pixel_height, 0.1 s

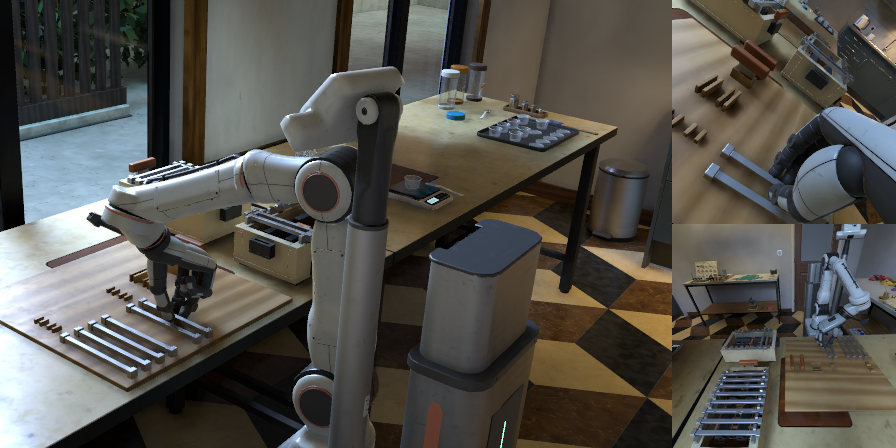R -254 836 1543, 0 100 -1, 57 1 82, 5, tips 21 52 176, 33 78 178, 9 78 177, -14 57 87, -30 56 79. Base. Camera 867, 3 38 93, 100 -8 0

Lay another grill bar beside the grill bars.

R174311030500500500495t502518495i498492497m499493497r500501496l500501497 B500500500
